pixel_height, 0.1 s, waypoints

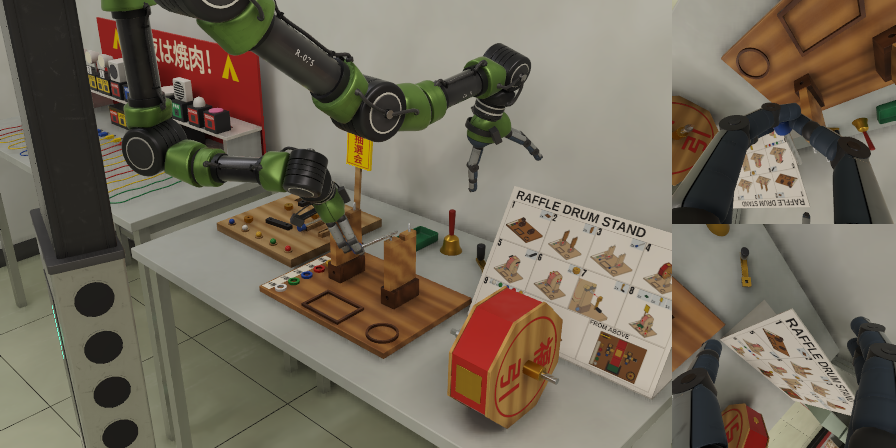R 335 585 1491, 38 88 27, 89 -43 15, 126, tips 0 -75 146, 12 74 147, -12 74 147. L 13 708 1389, 41 91 8, -8 -5 100, 0, tips 0 12 143, 12 7 140, -12 -15 147. Base. Camera 905, -1 43 90, 100 3 0

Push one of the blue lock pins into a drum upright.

R503168321499500501500 L351291113494484505500t500478488i500508496m500531483 B500500500
